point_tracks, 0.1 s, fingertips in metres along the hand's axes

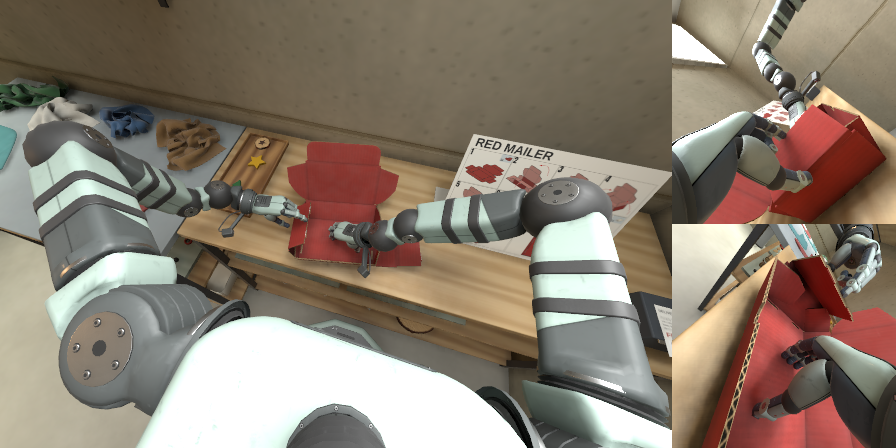R 26 58 726, 5 38 92, -85 -47 24, 69, tips 12 -3 104, 17 79 105, 3 80 105, -10 81 102. L -112 -5 667, 60 44 67, -79 21 57, 37, tips 13 -5 104, 13 -74 105, 5 -37 62, -8 -34 55. Base. Head 17 62. Camera 1462, 0 -47 -88
0: (343.2, 227.8, 0.615)
1: (357.1, 250.0, 0.716)
2: (331.1, 235.2, 0.737)
3 thumb: (0.012, -0.003, 0.104)
4 index: (0.017, 0.079, 0.105)
5 middle: (0.003, 0.080, 0.105)
6 ring: (-0.010, 0.081, 0.102)
10: (258.2, 198.8, 0.587)
11: (286.7, 223.3, 0.683)
12: (301.5, 218.7, 0.651)
13 thumb: (0.013, -0.005, 0.104)
14 index: (0.013, -0.074, 0.105)
15 middle: (0.005, -0.037, 0.062)
16 ring: (-0.008, -0.034, 0.055)
base: (0.000, 0.000, 0.000)
head: (0.305, 1.079)

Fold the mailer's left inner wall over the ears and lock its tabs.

0: (343.8, 229.6, 0.624)
1: (357.7, 251.4, 0.723)
2: (332.5, 237.2, 0.745)
3 thumb: (0.013, -0.001, 0.105)
4 index: (0.018, 0.079, 0.105)
5 middle: (0.003, 0.079, 0.105)
10: (258.6, 198.5, 0.588)
11: (287.0, 223.1, 0.685)
12: (301.8, 218.4, 0.652)
14 index: (0.013, -0.075, 0.105)
15 middle: (0.005, -0.037, 0.063)
16 ring: (-0.008, -0.033, 0.055)
